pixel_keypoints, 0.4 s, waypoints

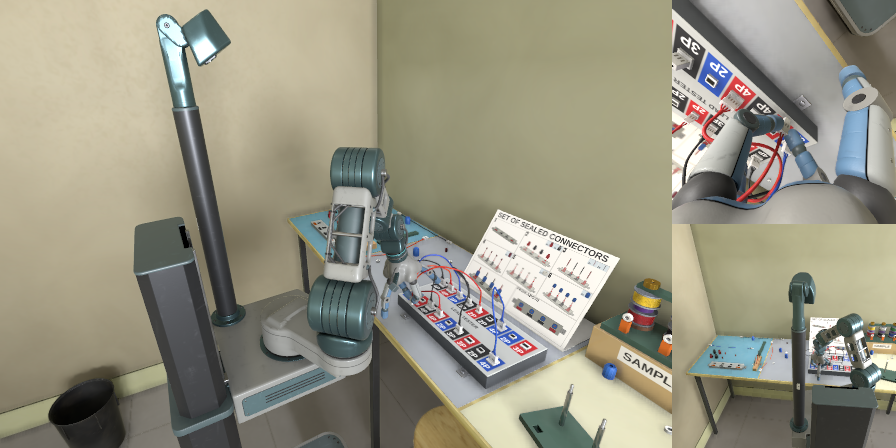R 227 219 1099, 34 80 49, -41 -34 84, 8, tips 0 -13 157, 98 0 155, 0 14 157, -97 0 156. Base. Camera 731, -5 -91 -40

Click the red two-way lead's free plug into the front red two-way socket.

R571556513584600517581595510t500506497i500500500m500491496r499500500 B500500500
